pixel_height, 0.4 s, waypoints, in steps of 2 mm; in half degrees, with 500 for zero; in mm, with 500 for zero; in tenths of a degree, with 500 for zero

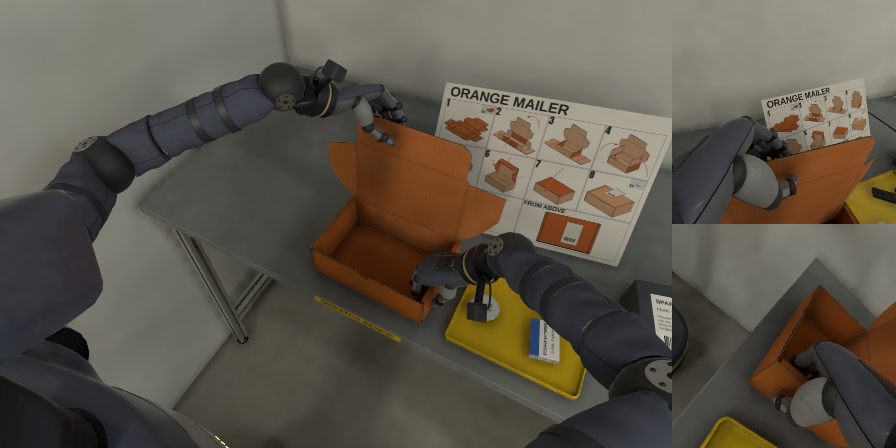R 128 780 431, 0 100 0, -89 0 47, 4, tips 16 41 122, 21 60 125, 4 59 125, -11 57 120, -27 58 109. L 66 528 628, 58 76 -28, -54 11 -83, 18, tips 16 -33 123, 21 -65 124, 4 -68 125, -12 -67 122, -28 -69 109. Base. Camera 1675, -6 78 63, 100 7 0

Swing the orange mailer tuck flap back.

R430299448500500500496t498526487i499484494m500493497r500494497l499500500 L393133574500500500501t500501501i500501500m500502500r500503500l500503500
